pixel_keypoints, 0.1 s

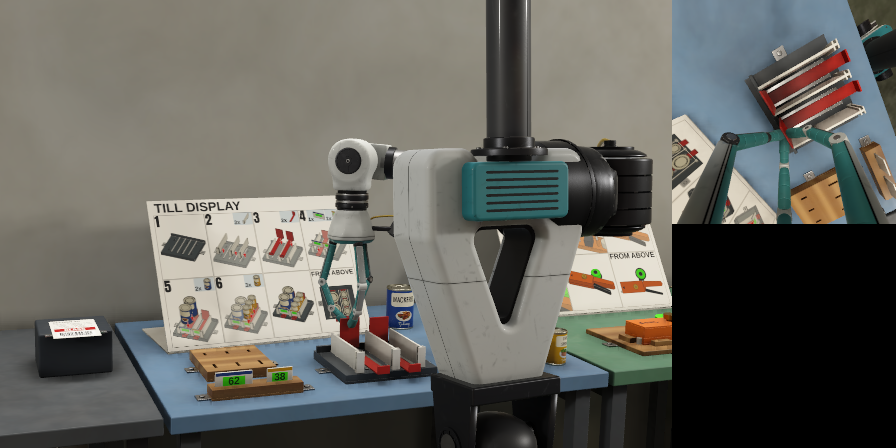R 25 176 1699, -2 100 9, -62 6 -78, 0, tips 0 -4 198, 7 5 199, -4 3 199. Base. Camera 1298, 2 -99 -14

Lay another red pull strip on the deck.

R514545500518640503506645497t500513495i483490493m517490492 B500500500
